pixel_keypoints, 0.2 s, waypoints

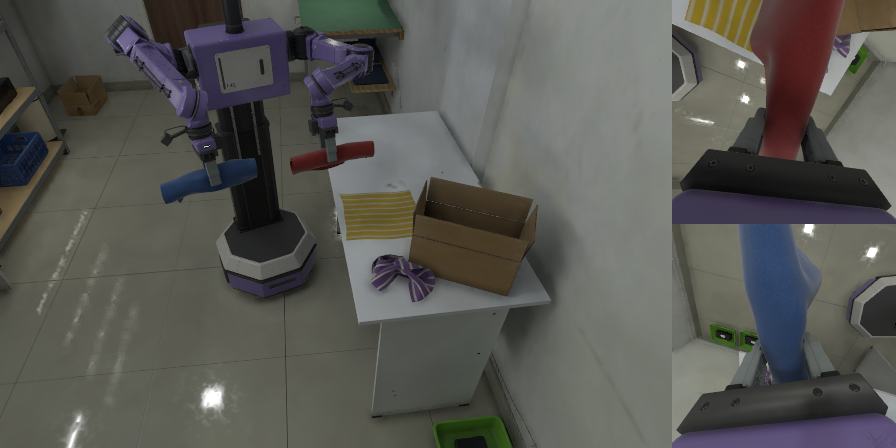R -346 -132 1242, 11 84 53, -46 -43 78, 50. L -22 -211 1353, 12 89 44, 35 37 -86, 50. Base. Camera 1102, -1 -73 -68

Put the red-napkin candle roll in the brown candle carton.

R365368500379433503374423497 L487337500495399503488392497 B500500485
